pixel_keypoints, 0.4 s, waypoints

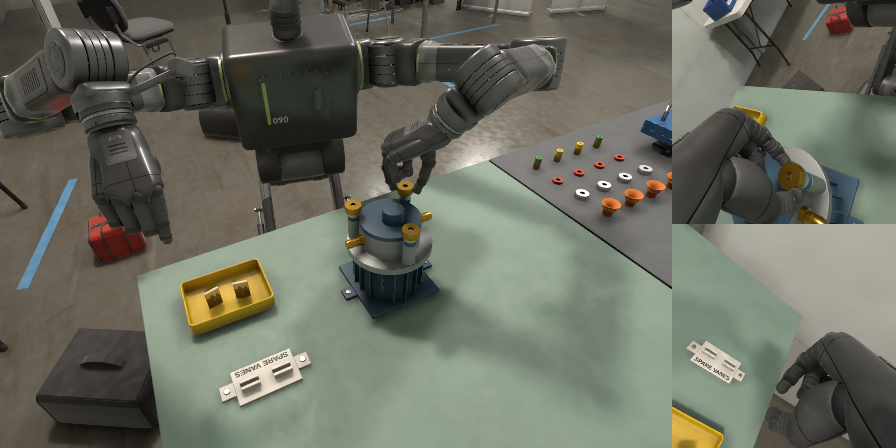R -230 6 578, 6 76 65, 42 57 -70, 7, tips 15 31 124, 15 63 125, 6 44 74, -10 40 66, -22 39 60. L 119 -67 742, 6 76 65, 96 13 -24, 14, tips 15 -27 125, 15 -67 126, 7 -45 63, -10 -43 56, -22 -42 51. Base. Camera 1417, -5 -76 -65

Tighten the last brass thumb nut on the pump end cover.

R297388500327494503331515498t499500500i500500499m500499499r500500500l500500500 L572343502577433517560446485t501504500i501494500m500500500r500501500l500500500 B500500500
